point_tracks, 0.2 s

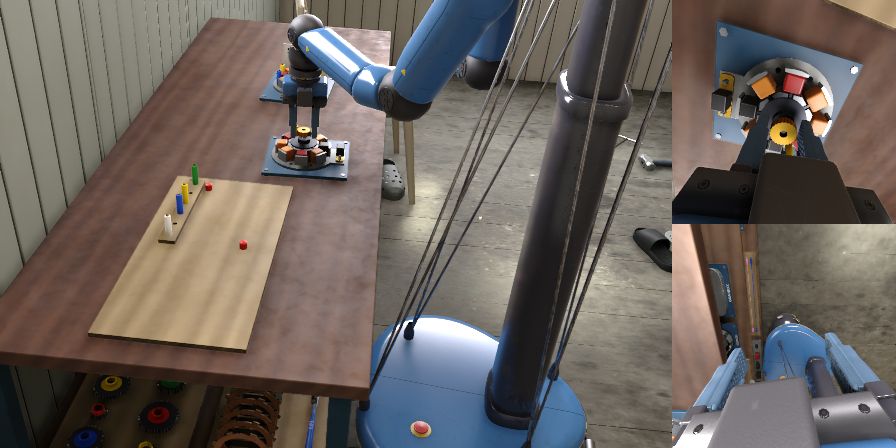R 268 -394 1846, -5 83 55, 99 -2 13, 94. L -72 -207 1595, -5 83 55, -100 -3 -5, 36. Base. Camera 783, 5 -83 -55
0: (445.3, 24.4, 1.780)
1: (417.4, 70.2, 1.838)
2: (460.3, 70.3, 1.853)
10: (304.3, 79.2, 1.529)
11: (290.3, 129.6, 1.594)
12: (315.4, 130.4, 1.596)
base: (0.000, 0.000, 0.000)

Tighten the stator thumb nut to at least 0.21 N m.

0: (445.3, 24.4, 1.780)
1: (417.3, 70.2, 1.838)
2: (460.3, 70.3, 1.853)
10: (304.2, 79.3, 1.529)
11: (298.3, 129.9, 1.595)
12: (307.3, 130.2, 1.596)
